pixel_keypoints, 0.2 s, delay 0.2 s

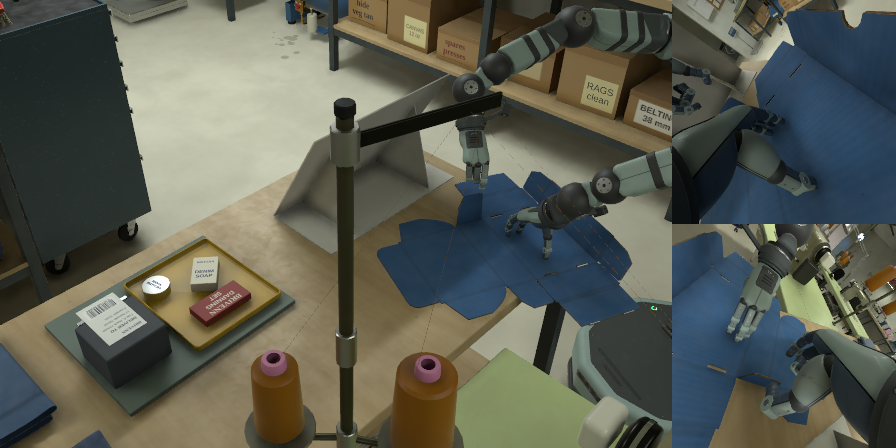R 313 -91 1555, 9 79 60, -1 61 -80, 28, tips 13 11 90, 13 68 91, 6 37 63, -8 34 56. L 421 41 1531, 0 80 60, 47 54 -70, 81, tips 12 7 103, 18 -87 105, 1 -100 104, -10 -88 102. Base. Camera 1808, -1 -79 -61

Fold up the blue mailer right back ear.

R642367500638427502642448499t500500500m500500499r499500500 L703472507708556509680522505t504498501i499500501m503517502 B500500500
